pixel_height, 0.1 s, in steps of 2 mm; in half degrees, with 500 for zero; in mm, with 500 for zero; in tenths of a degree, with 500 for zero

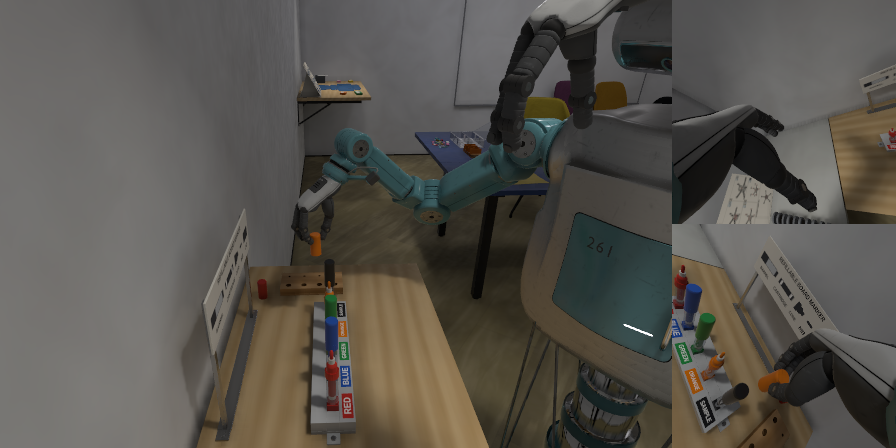R -49 438 857, 0 100 1, -89 0 -46, 17, tips 15 31 124, 23 63 125, 6 64 125. L 189 82 382, 0 100 0, 85 0 53, 96, tips 15 12 123, 21 -106 124, 4 -106 125. Base. Camera 1465, 0 43 90, 100 1 0

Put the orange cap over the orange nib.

R321239521499497500485t501511497i499495498m499494497 L545123691 B500500500
